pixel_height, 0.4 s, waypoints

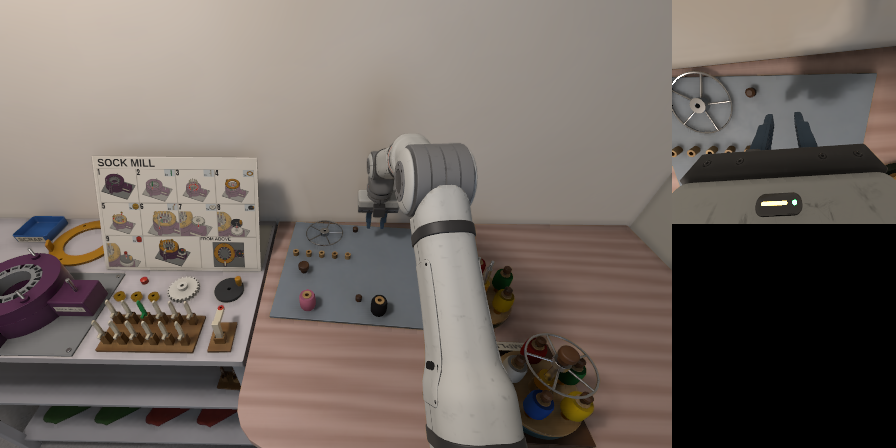R 118 647 748, 1 99 15, 100 0 -2, 29. Base. Camera 721, 0 65 76, 100 0 0

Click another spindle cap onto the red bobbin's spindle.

R355221050503500500500
